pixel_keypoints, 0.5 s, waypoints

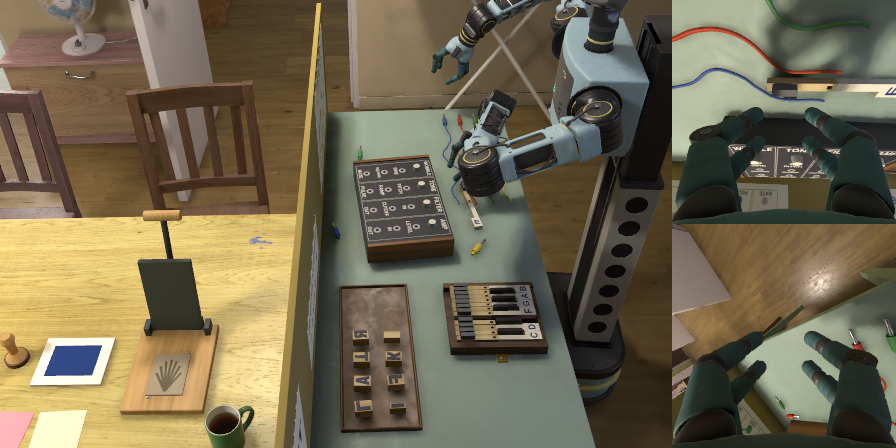R 344 -478 2194, -38 56 73, 74 66 -12, 42, tips 19 -29 131, 19 29 131, -19 29 131, -19 -29 131. L 342 -145 1912, -36 73 58, 14 66 -74, 42, tips 19 29 131, 19 -29 131, -19 -29 131, -19 29 131. Base. Camera 1264, -4 -74 -67

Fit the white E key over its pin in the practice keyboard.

R626232500598264500615284500i500501500m500500500r500500500 L642383510625446508618422511t500500500i500500500m500500500r500500500 B500500500
